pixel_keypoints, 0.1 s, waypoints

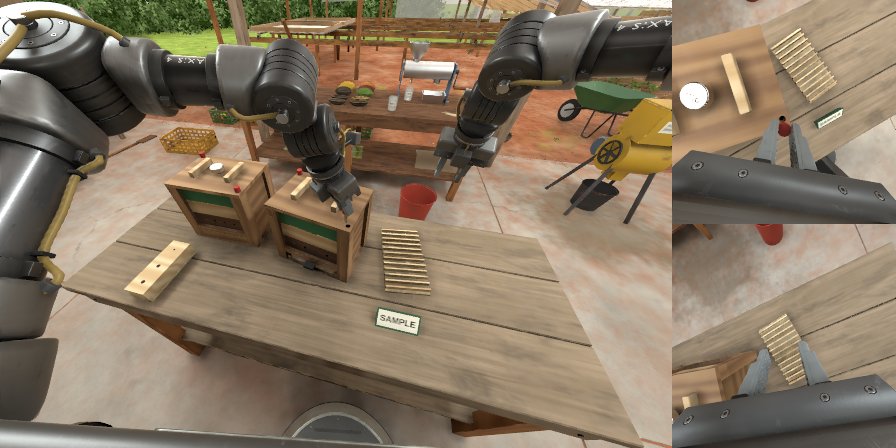R 290 -128 580, 8 43 90, 91 33 -24, 40. L 21 -39 525, 29 51 81, 58 58 -57, 16. Base. Head 3 45. Camera 1479, 0 -71 -71

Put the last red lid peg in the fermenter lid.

R630371499 L493427513512482520507475502 B500500500 E498500
